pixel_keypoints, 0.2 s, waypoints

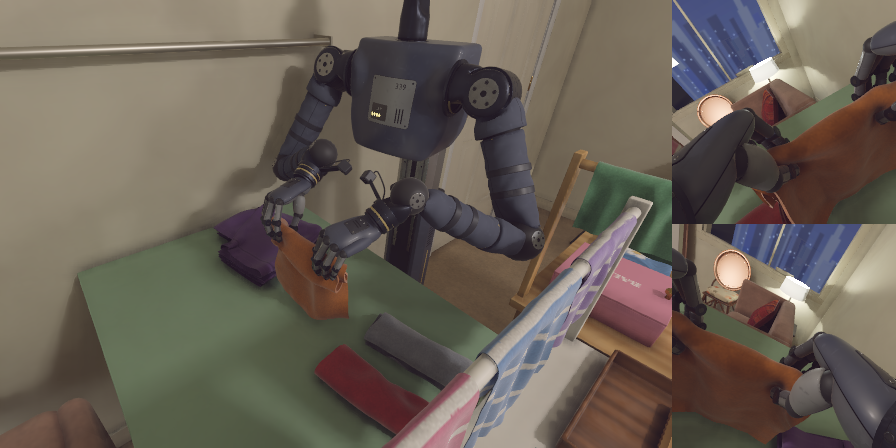R -119 25 800, -11 98 15, -71 2 -70, 14, tips 16 33 124, 21 62 126, 4 62 126, -13 58 122, -27 58 109. L -29 84 710, -43 76 49, 76 2 64, 9, tips 17 -31 125, 22 -56 127, 4 -54 128, -13 -48 122, -27 -49 109. Base. Camera 1441, 3 -85 -53

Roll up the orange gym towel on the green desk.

R445442489440521472433521483t500510497i499493497m501496499r500499499l500500500 L504500482477568471469567477t500477492i499513495m500510495r501502499l500500500 B500500500
